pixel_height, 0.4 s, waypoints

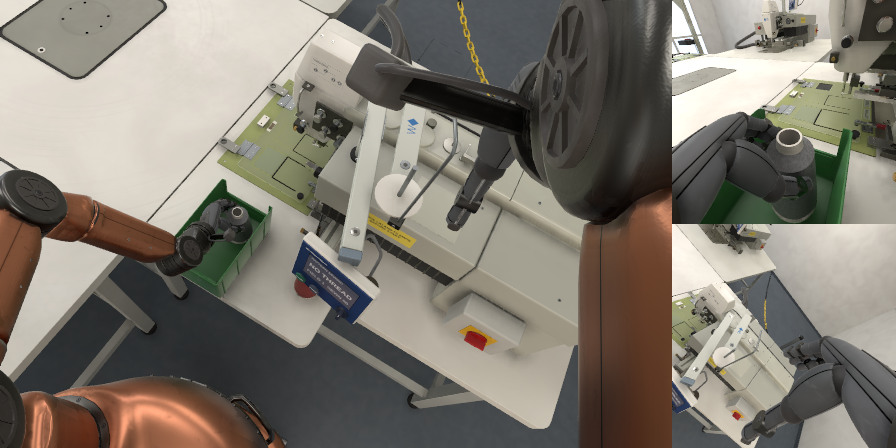R 146 255 173, 0 100 0, 50 0 87, 81, tips 13 -10 103, 18 89 104, 3 90 105, -11 90 102. L -89 1000 462, 65 72 24, 34 1 -94, 45, tips 12 -12 105, 17 -69 105, 3 -70 105, -11 -67 102. Camera 1121, 14 90 42, 99 -15 0

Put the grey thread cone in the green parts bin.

R484164866 L237223087500500501486t501477495i499513498m500508499r500504499
